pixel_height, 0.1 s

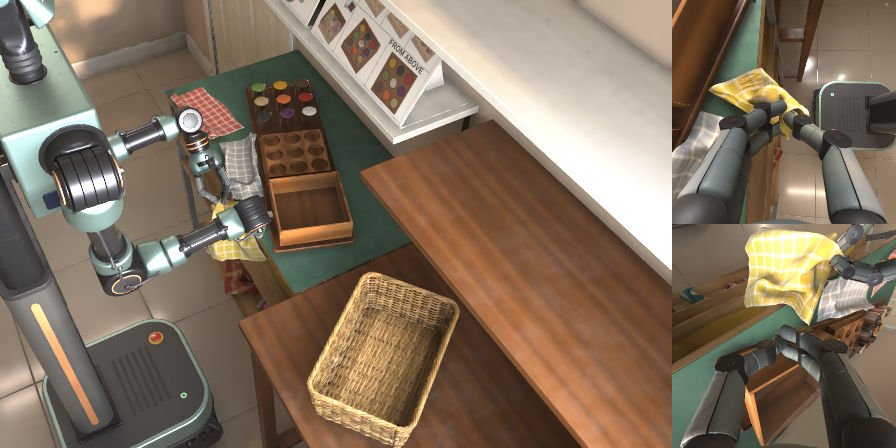R -171 1413 1224, -5 80 60, -23 -60 77, 0, tips 0 -5 144, 12 3 146, -12 4 146. L -282 1439 1324, 33 84 -44, -86 8 -50, 0, tips 0 7 146, 12 -5 147, -12 -1 145. Base. Camera 1484, 2 76 65, 100 -3 0

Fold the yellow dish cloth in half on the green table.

R255221063501500501500i500500500m500500500 L218198045500500501500t500467478i500526484m500521488 B500500500
